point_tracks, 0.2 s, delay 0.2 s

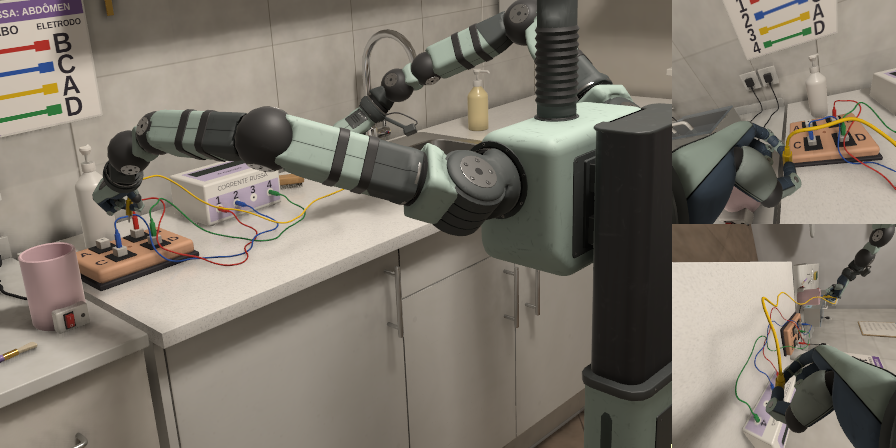R 10 -147 1822, -29 63 72, -79 26 -56, 2, tips 15 28 90, 15 47 92, 6 38 52, -9 37 46. L -375 -24 1511, 25 62 75, 93 7 -37, 2, tips 15 -29 90, 16 -48 92, 5 -38 52, -8 -36 46. Base. Camera 614, -8 -94 -33
0: (356.3, 116.3, 1.736)
1: (343.4, 154.9, 1.828)
2: (335.4, 157.1, 1.816)
3: (0.015, 0.028, 0.090)
4: (0.015, 0.047, 0.092)
5: (0.006, 0.038, 0.052)
6: (-0.009, 0.037, 0.046)
10: (98.7, 165.8, 1.421)
11: (133.9, 210.4, 1.507)
12: (124.0, 209.6, 1.515)
13: (0.015, -0.029, 0.090)
14: (0.016, -0.048, 0.092)
15: (0.005, -0.038, 0.052)
16: (-0.008, -0.036, 0.046)
base: (0.000, 0.000, 0.000)

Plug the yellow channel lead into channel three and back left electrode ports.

0: (349.2, 114.8, 1.729)
1: (334.1, 154.6, 1.818)
2: (327.3, 156.6, 1.805)
3: (0.016, 0.037, 0.085)
4: (0.018, 0.037, 0.086)
5: (0.006, 0.038, 0.053)
6: (-0.009, 0.036, 0.047)
10: (88.2, 167.6, 1.410)
11: (125.5, 209.0, 1.500)
12: (116.2, 208.5, 1.507)
13: (0.016, -0.038, 0.085)
14: (0.017, -0.039, 0.086)
